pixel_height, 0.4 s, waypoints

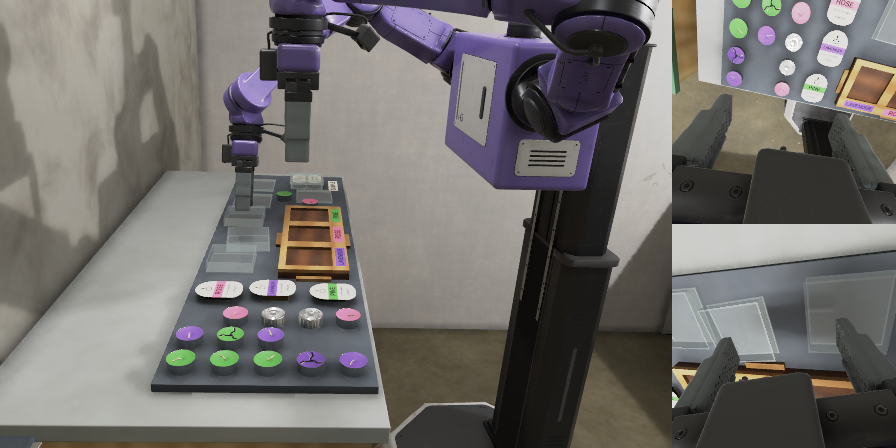R -168 382 1102, -1 97 -24, -9 24 97, 94. L -44 169 732, 0 100 0, -9 0 100, 94. Base. Camera 454, 2 36 93, 100 -4 0

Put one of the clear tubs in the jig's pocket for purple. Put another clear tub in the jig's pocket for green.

R243199061527505499500 L295141286 B500500500
